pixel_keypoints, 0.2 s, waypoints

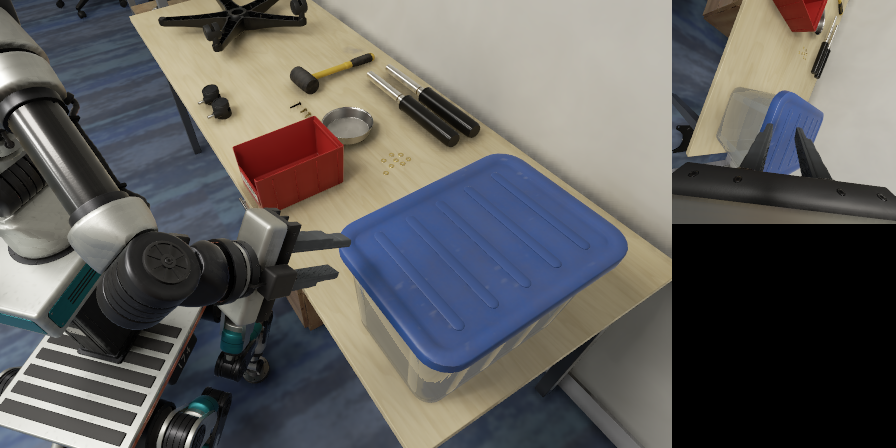R -4 46 617, 61 -2 79, 34 -89 -29, 40. Camera 808, -4 -65 -76

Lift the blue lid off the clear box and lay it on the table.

R422608489486614480503565466
